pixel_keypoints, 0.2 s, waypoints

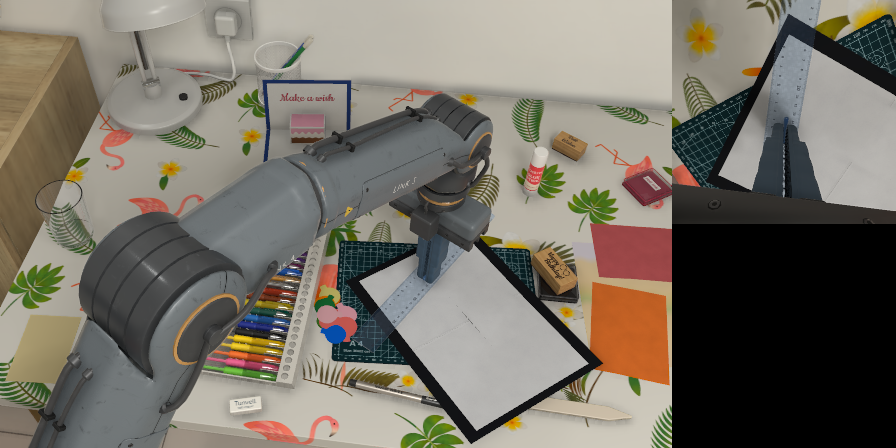R 136 68 1083, 0 64 77, 77 49 -41, 3. Camera 1649, 0 -64 -77

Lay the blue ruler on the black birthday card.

R600492503586566502596575504
